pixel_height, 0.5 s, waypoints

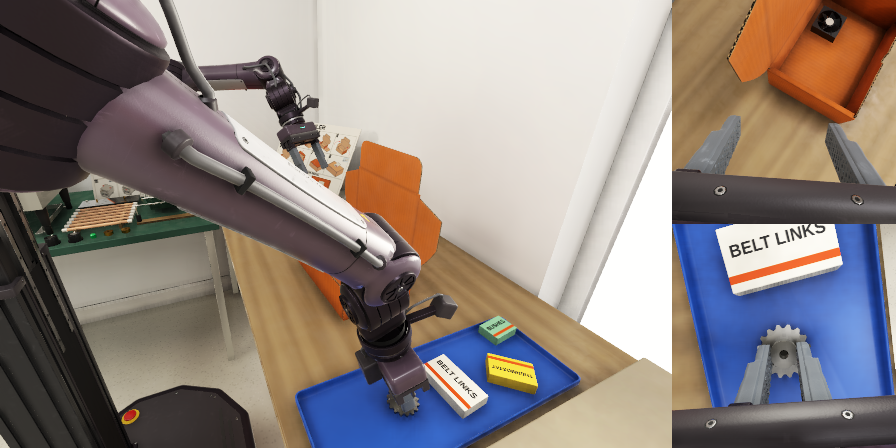R 103 440 331, 27 96 9, 33 0 -94, 21. L -59 240 867, 43 85 -32, -60 0 -80, 75. Base. Camera 465, 0 43 90, 100 -1 0

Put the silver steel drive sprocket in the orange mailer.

R403356085500499500479 L313167225 B500500500
